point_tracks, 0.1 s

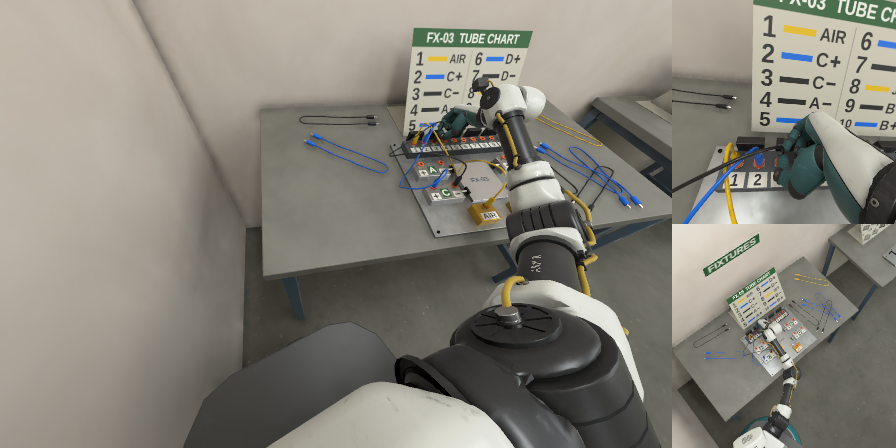R 325 -286 714, -52 40 75, 16 -82 55, 0, tips 18 35 106, 19 54 107, 6 43 71, -10 41 64, -22 40 57. Base. Head -27 48. Camera 486, 7 -54 -84
0: (474.1, 103.0, 0.624)
1: (437.1, 135.1, 0.709)
2: (436.5, 131.3, 0.720)
3: (0.018, 0.035, 0.106)
4: (0.019, 0.054, 0.107)
5: (0.006, 0.043, 0.071)
6: (-0.010, 0.041, 0.064)
7: (-0.022, 0.040, 0.057)
base: (0.000, 0.000, 0.000)
head: (-0.469, 0.838)

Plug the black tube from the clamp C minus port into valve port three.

0: (474.9, 102.5, 0.621)
1: (437.7, 135.6, 0.704)
2: (436.9, 129.7, 0.720)
3: (0.017, 0.029, 0.106)
4: (0.017, 0.064, 0.108)
5: (0.006, 0.043, 0.073)
6: (-0.010, 0.041, 0.065)
7: (-0.022, 0.040, 0.059)
base: (0.000, 0.000, -0.001)
